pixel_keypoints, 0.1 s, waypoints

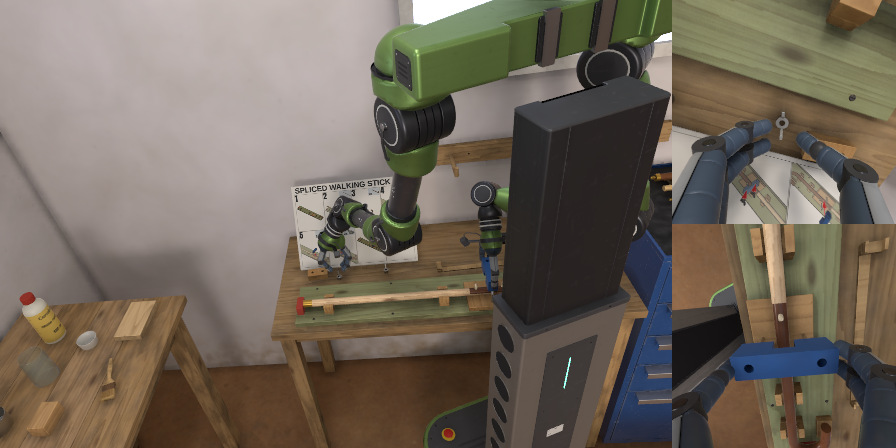R 457 136 1452, 16 79 60, 5 -61 79, 102, tips 0 -58 145, 12 61 147, -12 60 147. L 2 146 1678, 15 79 59, -98 22 -4, 26, tips 0 22 146, 12 -21 146, -12 -21 146. Base. Camera 1171, -15 -79 -60

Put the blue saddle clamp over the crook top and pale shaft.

R653522500655588505649550496t500524501i500479501m500478501 L494522501494563501504560500t500500500i500500500m500501500 B500500500
